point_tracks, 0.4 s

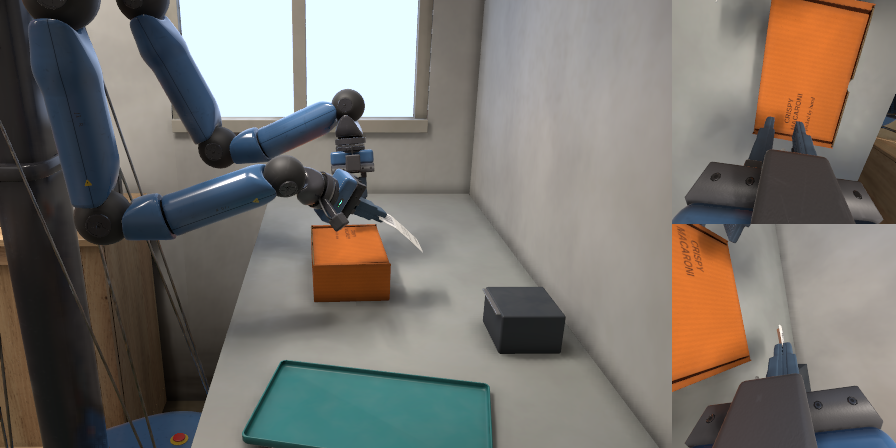R 82 -20 1206, 78 29 56, 50 -82 -27, 0. L 44 -43 1394, 7 99 11, -100 8 -3, 28. Base. Camera 568, 0 -94 -33
0: (329.0, 193.5, 1.138)
1: (373.8, 216.9, 1.208)
2: (379.1, 208.4, 1.203)
10: (350.3, 151.2, 1.380)
11: (343.6, 204.8, 1.393)
12: (364.5, 203.2, 1.395)
base: (0.000, 0.000, 0.000)

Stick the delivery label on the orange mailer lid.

0: (288.4, 184.1, 1.206)
1: (332.5, 206.4, 1.278)
2: (337.3, 198.3, 1.273)
